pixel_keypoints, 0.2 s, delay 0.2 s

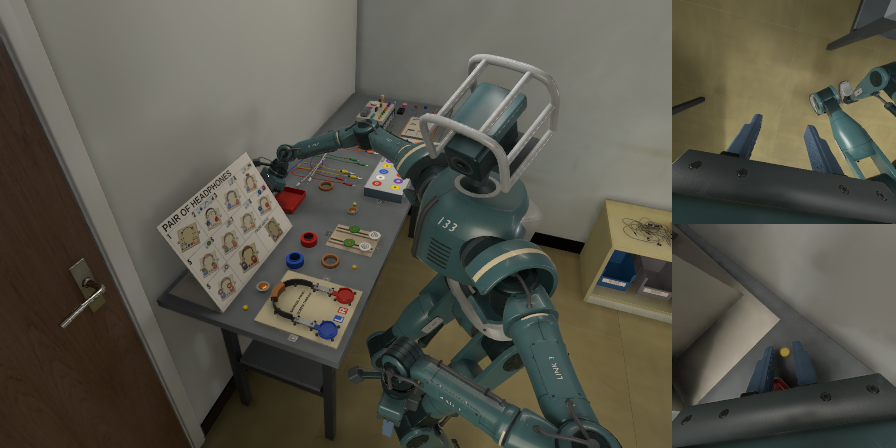R -280 -78 1573, -51 83 24, -53 -52 66, 24. L 119 406 907, -1 78 62, 39 -57 72, 57. Base. Camera 950, 0 -78 -62

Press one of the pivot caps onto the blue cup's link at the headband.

R438430504425476504420467504 B500500500
